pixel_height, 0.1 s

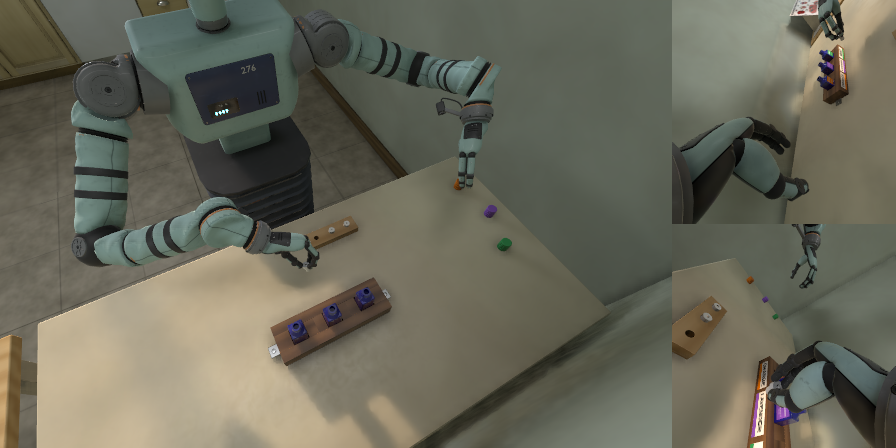R -61 614 303, 29 94 -19, 96 -27 11, 8, tips 13 28 104, 21 48 105, 5 50 105. L 297 521 473, 21 92 -33, 33 25 91, 45, tips 13 -10 105, 20 -68 106, 5 -68 105. Base. Camera 724, 1 83 55, 100 -1 0

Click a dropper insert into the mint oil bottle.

R298285128503523495492t501511497i499495498m500494497 L466176202500500500499t500501500i500499500m500500500 B500500500
